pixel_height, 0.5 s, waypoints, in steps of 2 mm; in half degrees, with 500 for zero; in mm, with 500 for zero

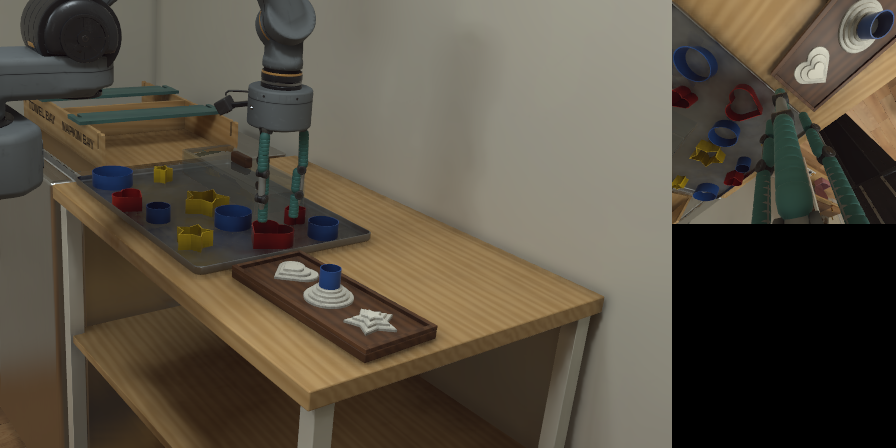R -67 448 1290, -1 100 0, 56 1 -83, 50. Camera 1397, 3 34 94, 100 -8 0

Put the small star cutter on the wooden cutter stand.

R218176471500507500500
